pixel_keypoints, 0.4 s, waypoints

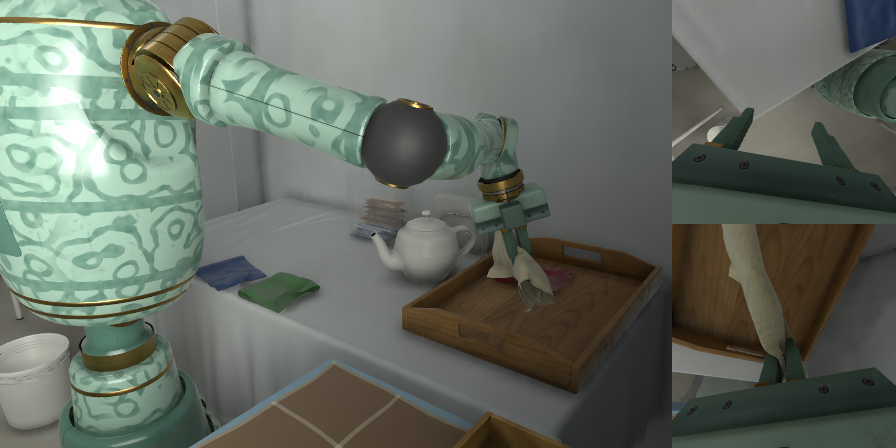R 301 63 872, 32 91 26, 94 -28 -19, 7. L -478 -94 1349, 6 95 32, 3 32 -95, 81. Base. Camera 495, -5 -95 -31

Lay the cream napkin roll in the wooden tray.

R679457517698560508711553505 L301372500
